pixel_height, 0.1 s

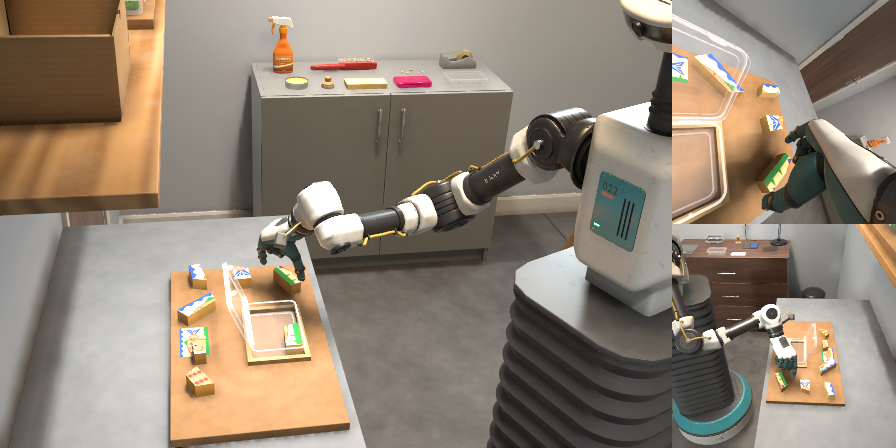R -81 870 1405, 10 98 17, -82 -2 57, 58, tips 15 -3 125, 15 97 126, 6 44 74, -10 41 66, -22 39 60. Base. Camera 952, 2 48 88, 100 -4 0

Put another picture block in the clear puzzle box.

R284262080499520499501t500500500m500500500r500500500l500500500 B500500500
